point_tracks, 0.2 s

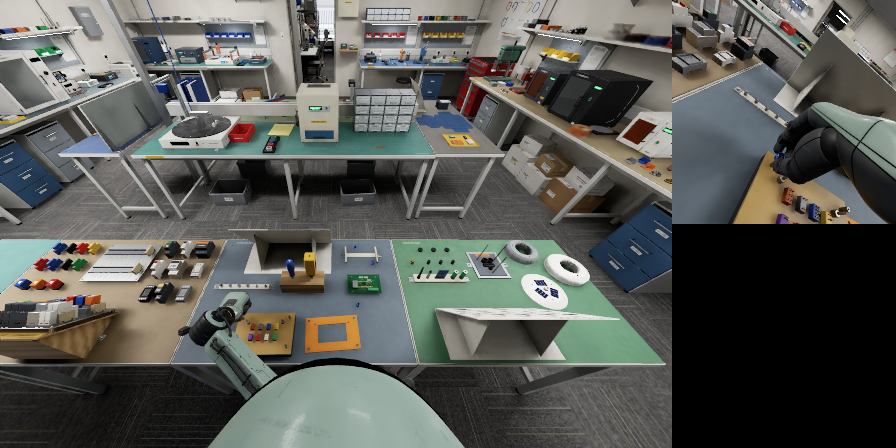R -367 345 851, -2 68 73, -2 -73 68, 4, tips 20 45 149, 31 71 150, 8 66 149, -14 50 70. Base. Head 0 45. Camera 933, 0 -71 -71
0: (227.9, 300.2, 0.763)
1: (237.5, 317.1, 0.843)
2: (239.3, 310.6, 0.859)
3: (0.020, 0.045, 0.149)
4: (0.031, 0.071, 0.150)
5: (0.008, 0.066, 0.149)
6: (-0.014, 0.050, 0.070)
base: (0.000, 0.000, 0.000)
head: (0.001, 0.785)

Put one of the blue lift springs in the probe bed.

0: (228.0, 300.2, 0.763)
1: (237.7, 316.5, 0.844)
2: (239.2, 311.2, 0.858)
3: (0.021, 0.049, 0.147)
4: (0.030, 0.066, 0.148)
5: (0.008, 0.066, 0.150)
6: (-0.014, 0.051, 0.070)
head: (0.001, 0.787)
